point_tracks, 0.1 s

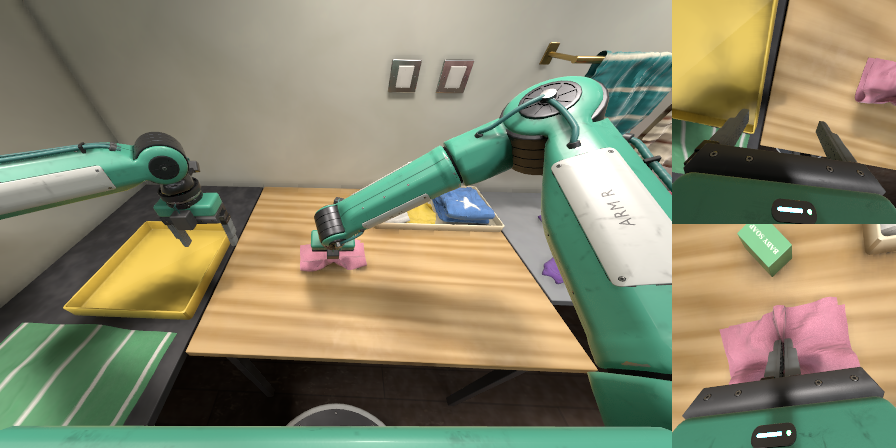R -9 80 678, -1 36 93, 100 -1 2, 3. L -297 38 527, 1 72 69, 100 -2 1, 100. Base. Head 0 43. Camera 1333, 0 -73 -69
0: (332.0, 237.2, 0.566)
1: (328.1, 249.3, 0.678)
2: (335.7, 249.3, 0.678)
10: (185.1, 198.4, 0.444)
11: (234.6, 238.6, 0.528)
12: (183.3, 239.7, 0.526)
base: (0.000, 0.000, 0.000)
head: (0.001, 0.752)

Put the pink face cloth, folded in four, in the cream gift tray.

0: (332.0, 233.6, 0.557)
1: (328.5, 246.5, 0.669)
2: (335.3, 246.5, 0.669)
10: (185.1, 198.5, 0.444)
11: (234.6, 238.7, 0.528)
12: (183.3, 239.8, 0.526)
